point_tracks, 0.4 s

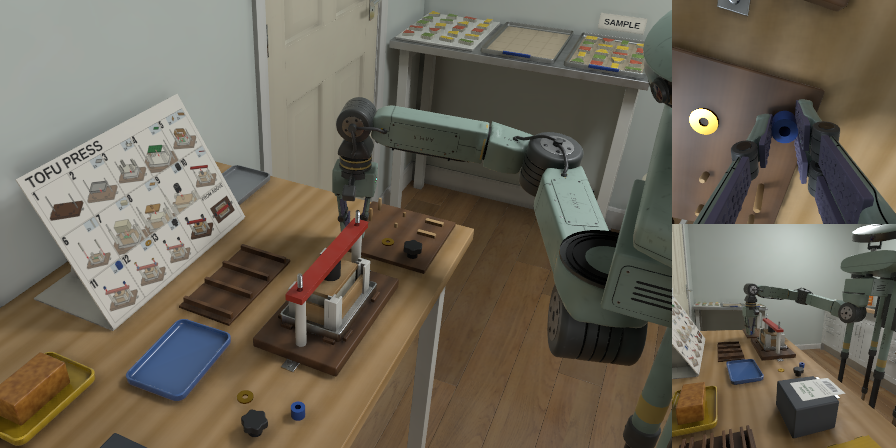R 36 10 1409, -1 84 54, -98 -11 15, 19. Base. Camera 802, 1 -84 -54
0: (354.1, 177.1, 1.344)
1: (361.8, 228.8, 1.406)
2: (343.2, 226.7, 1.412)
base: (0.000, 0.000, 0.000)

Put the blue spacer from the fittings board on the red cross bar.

0: (355.6, 145.6, 1.290)
1: (361.2, 200.3, 1.353)
2: (346.5, 199.3, 1.356)
